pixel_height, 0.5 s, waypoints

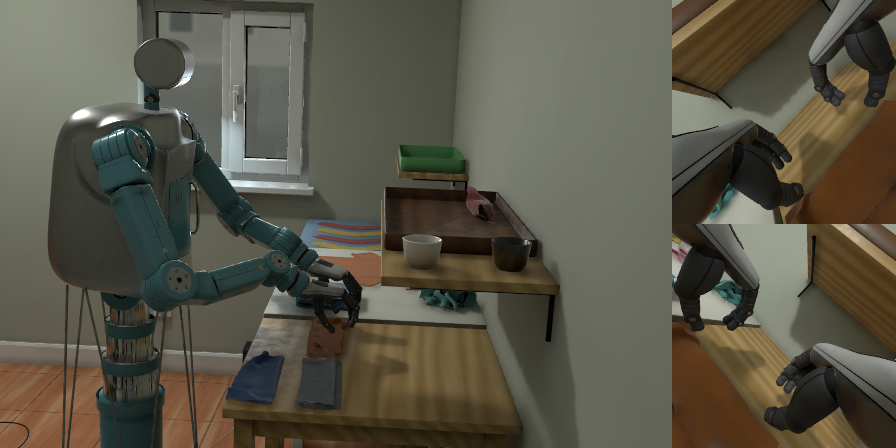R 35 644 1897, 36 93 5, 92 -36 13, 32, tips 15 24 125, 21 70 125, 4 70 125. L 45 645 2043, 35 93 -9, -90 36 25, 31, tips 15 -24 124, 21 -70 125, 4 -70 125. Base. Camera 710, 1 21 98, 100 -4 0

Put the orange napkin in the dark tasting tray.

R340338028500500499501t500499500i500501500m500500500 L344319028500500499500t500500500i500499500m500500500
